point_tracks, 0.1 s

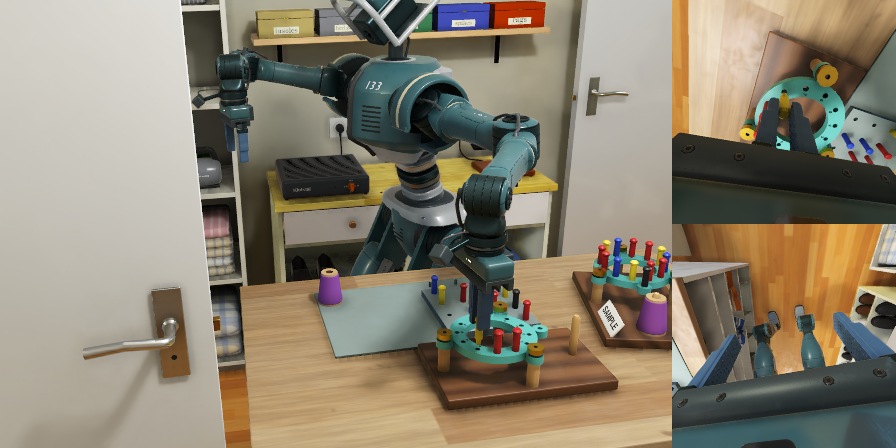R -247 -181 1700, 3 93 36, -40 -32 86, 110. L 231 152 1088, 3 93 36, -28 -34 90, 14. Base. Camera 673, -3 -93 -36
0: (232.7, 103.0, 1.657)
1: (243.8, 156.7, 1.644)
2: (229.7, 145.0, 1.756)
10: (482.6, 249.2, 1.045)
11: (473.9, 313.2, 1.103)
12: (483.9, 322.8, 1.073)
base: (0.000, 0.000, 0.000)

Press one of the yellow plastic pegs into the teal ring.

10: (482.7, 252.3, 1.045)
11: (475.9, 318.0, 1.097)
12: (481.9, 323.8, 1.079)
